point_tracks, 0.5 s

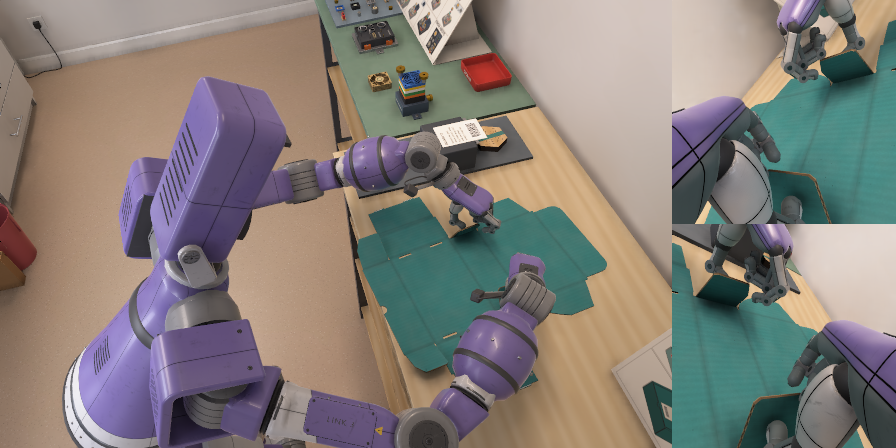R 367 131 1137, 16 49 86, 31 -85 43, 23, tips 18 20 108, 17 73 108, 6 43 74, -10 40 66. L 311 14 1239, 24 68 69, -84 -21 51, 23, tips 18 -21 108, 17 -73 107, 6 -44 74, -10 -40 66. Base. Camera 1898, -10 -63 -77
0: (521.5, 261.7, 1.035)
1: (511.9, 296.3, 1.128)
2: (515.5, 277.7, 1.147)
3: (0.018, 0.020, 0.108)
4: (0.017, 0.073, 0.108)
5: (0.006, 0.043, 0.074)
6: (-0.010, 0.040, 0.066)
10: (469.7, 190.7, 1.156)
11: (464.7, 227.2, 1.250)
12: (483.0, 231.4, 1.229)
13: (0.018, -0.021, 0.108)
14: (0.017, -0.073, 0.107)
15: (0.006, -0.044, 0.074)
16: (-0.010, -0.040, 0.066)
base: (0.000, 0.000, 0.000)

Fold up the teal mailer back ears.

0: (514.3, 267.6, 1.071)
1: (505.7, 300.9, 1.164)
2: (509.4, 282.0, 1.183)
3: (0.017, 0.019, 0.108)
4: (0.016, 0.072, 0.107)
5: (0.006, 0.044, 0.074)
6: (-0.010, 0.041, 0.066)
10: (470.8, 206.9, 1.176)
11: (465.8, 241.5, 1.270)
12: (484.5, 246.0, 1.248)
13: (0.017, -0.019, 0.108)
14: (0.016, -0.073, 0.108)
